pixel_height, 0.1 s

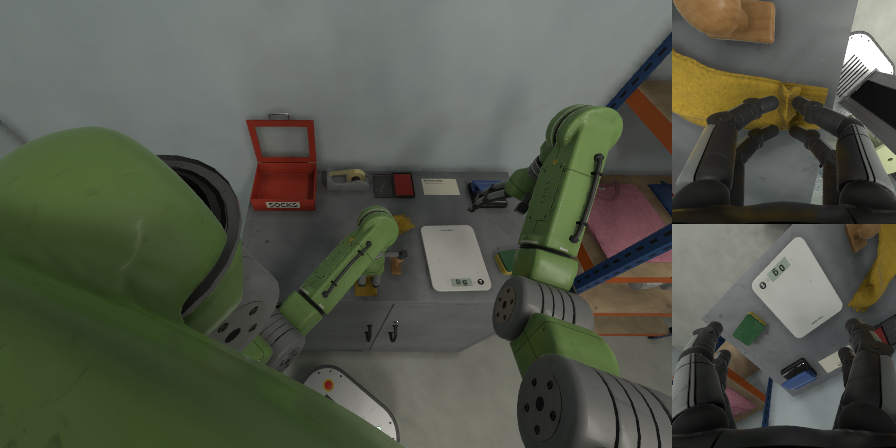R 399 565 381, 0 100 0, -79 0 61, 126, tips 18 -74 147, 18 74 147, -18 74 147, -18 -74 147. L 87 775 330, 0 100 0, -2 0 -100, 12, tips 19 15 146, 18 -13 145, -18 -13 145, -18 14 145. Base. Head 38 57. Camera 809, 0 84 54, 100 0 0

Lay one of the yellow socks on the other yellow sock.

R505217245 L366262061500511500522t500511501i500487501m500487501r500512501 B500500500 E500499
